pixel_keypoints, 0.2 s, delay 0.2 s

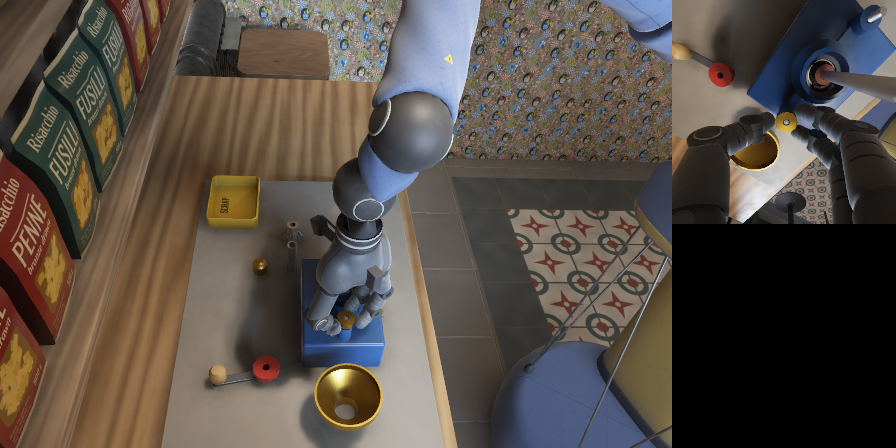R 14 142 851, -8 69 72, 79 -40 47, 22, tips 0 -23 175, 15 23 177, -15 20 178. Camera 843, 7 -69 -72

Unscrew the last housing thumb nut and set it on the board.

R515562503496633516519640490t500500500i500500500m500499500
